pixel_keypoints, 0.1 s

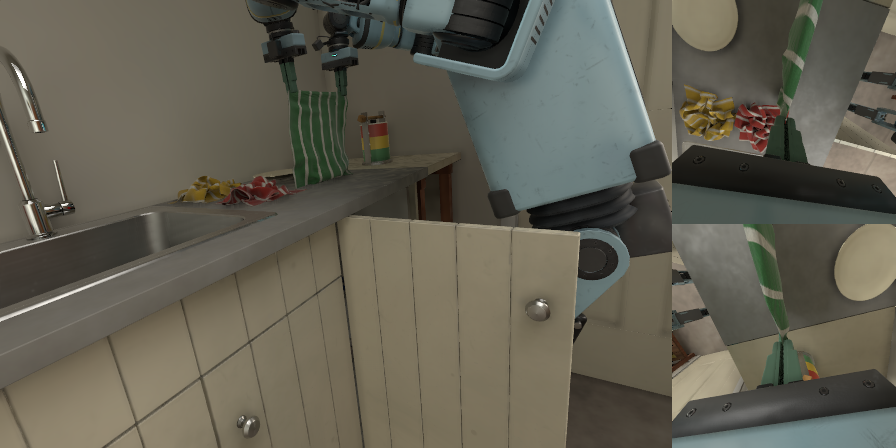R 20 -425 1128, 9 96 25, -81 -7 58, 3. L -119 -364 939, 17 93 34, 82 6 -57, 3. Base. Camera 1064, -12 -96 -26

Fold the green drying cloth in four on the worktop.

R504245498508304501505306496 L447226498461298496453300500 B500500500
